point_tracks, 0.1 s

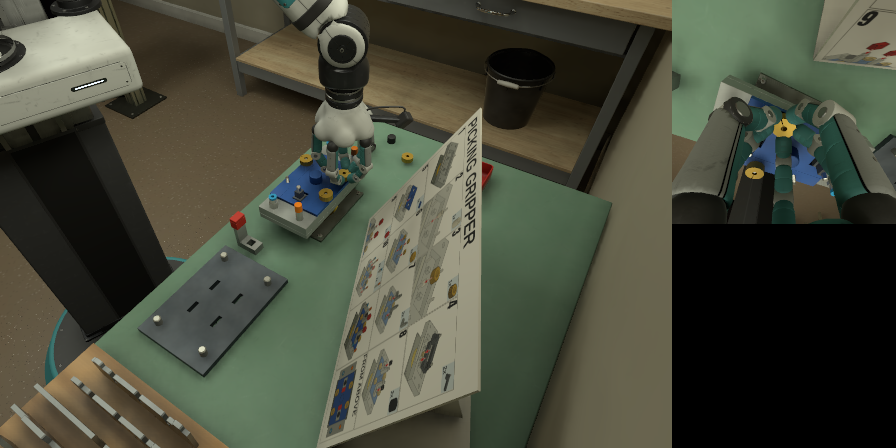R 15 -95 842, 1 68 73, -87 37 -33, 19, tips 0 -17 145, 16 -5 146, 10 14 146, -11 14 146, -13 -12 145. Base. Camera 636, -2 -68 -73
0: (343.2, 114.5, 0.754)
1: (352.4, 167.2, 0.848)
2: (334.0, 174.3, 0.835)
3: (0.000, -0.017, 0.145)
4: (0.016, -0.005, 0.146)
5: (0.010, 0.014, 0.146)
6: (-0.011, 0.014, 0.146)
7: (-0.013, -0.012, 0.145)
base: (0.000, 0.000, 0.000)

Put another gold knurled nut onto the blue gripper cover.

0: (343.1, 115.2, 0.755)
1: (353.2, 169.4, 0.846)
2: (333.2, 173.3, 0.839)
3: (0.000, -0.018, 0.145)
4: (0.017, -0.006, 0.146)
5: (0.011, 0.014, 0.146)
7: (-0.015, -0.010, 0.146)
